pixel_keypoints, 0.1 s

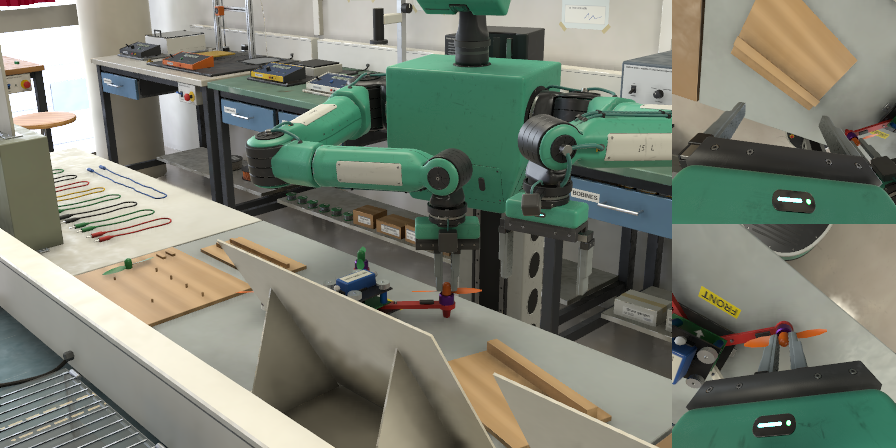R 200 108 1518, 4 94 33, 100 -1 -9, 15. L 313 80 1270, 4 94 33, -79 -17 58, 110. Base. Camera 680, -4 -94 -33

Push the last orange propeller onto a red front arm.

R609493500596586500622586500 L708465500
